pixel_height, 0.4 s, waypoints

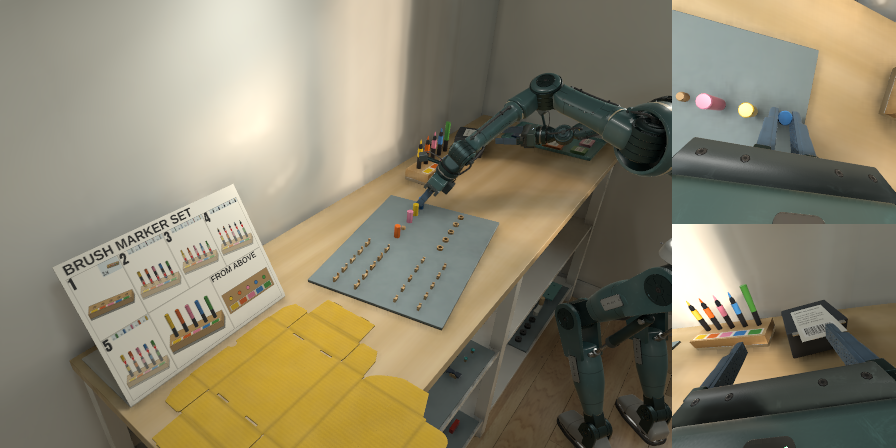R 613 687 1720, -87 18 45, 46 0 89, 110. L 268 756 1353, -43 87 24, 49 1 87, 17. Base. Camera 795, 0 53 85, 100 0 0

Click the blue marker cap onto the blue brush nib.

R501134108 L422197047500500500483
